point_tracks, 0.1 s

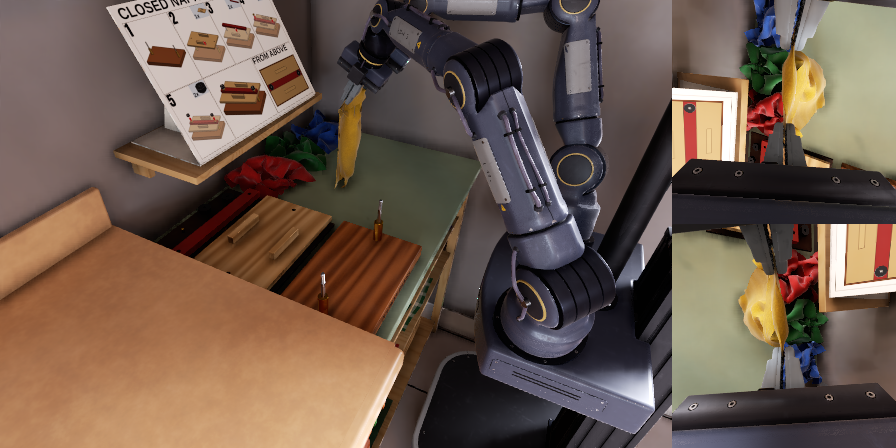R 76 -362 1141, -51 62 59, -77 -64 0, 3. L 28 -303 1065, -38 47 80, 78 63 0, 2. Base. Camera 680, 1 -79 -61
0: (392.4, 41.0, 1.070)
1: (368.2, 84.4, 1.141)
2: (361.3, 78.7, 1.141)
10: (368.8, 57.9, 0.969)
11: (350.4, 99.1, 1.065)
12: (343.1, 93.2, 1.065)
base: (0.000, 0.000, 0.000)

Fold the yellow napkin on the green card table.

0: (400.9, 48.7, 1.071)
1: (378.3, 93.0, 1.142)
2: (370.5, 87.1, 1.142)
10: (378.3, 66.2, 0.970)
11: (361.4, 108.2, 1.066)
12: (353.0, 102.0, 1.067)
